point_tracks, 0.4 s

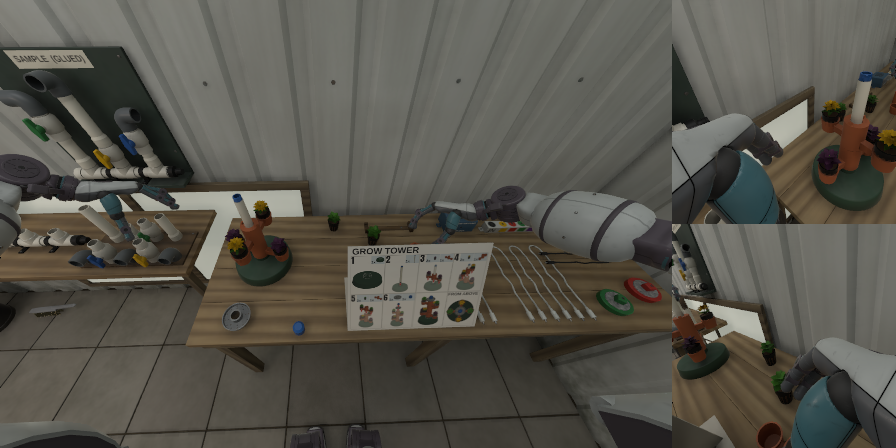R 307 33 775, -57 76 32, -52 -64 56, 80, tips 21 8 153, 30 108 155, 6 108 154. L -560 -14 682, 38 74 55, -47 67 -58, 119, tips 22 14 152, 30 -130 154, 6 -130 154. Base. Camera 785, 0 -66 -75
0: (449.2, 205.3, 0.736)
1: (434.9, 242.4, 0.747)
2: (413.3, 223.2, 0.803)
3: (0.021, 0.008, 0.153)
4: (0.030, 0.108, 0.155)
5: (0.006, 0.108, 0.154)
10: (114.7, 185.3, 0.616)
11: (128.1, 234.2, 0.641)
12: (171.4, 204.2, 0.722)
13: (0.022, 0.014, 0.152)
14: (0.030, -0.130, 0.154)
15: (0.006, -0.130, 0.154)
base: (0.000, 0.000, 0.000)

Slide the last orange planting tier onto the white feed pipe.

0: (460.5, 215.2, 0.786)
1: (447.1, 249.8, 0.797)
2: (425.8, 231.2, 0.854)
3: (0.021, 0.007, 0.153)
5: (0.006, 0.109, 0.154)
10: (114.8, 185.3, 0.616)
11: (128.1, 234.2, 0.641)
12: (171.5, 204.2, 0.722)
